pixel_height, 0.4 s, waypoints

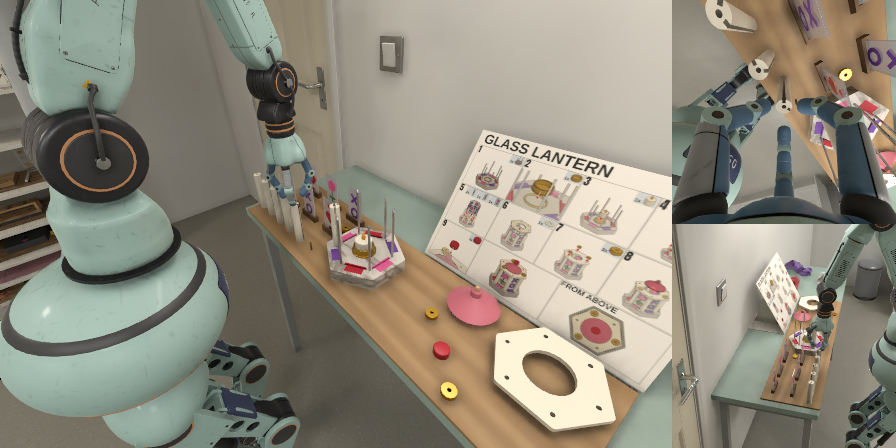R -131 369 650, 0 100 0, 90 0 -43, 35, tips 0 -25 146, 22 13 146, -22 13 146. Base. Camera 513, -4 58 81, 100 7 0

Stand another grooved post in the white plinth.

R293202123500500500501t500500500i500500500m500500500
